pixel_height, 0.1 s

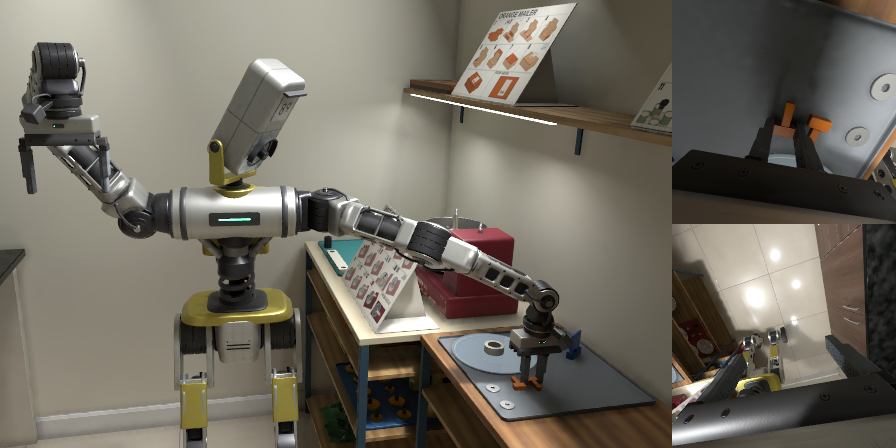R -461 232 1026, 0 100 0, -99 0 -16, 110. L 478 731 1270, 0 100 0, -98 0 -21, 27. Base. Camera 749, 1 27 96, 100 -2 0

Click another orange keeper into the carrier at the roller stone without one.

R068185517 L531373027500499500497
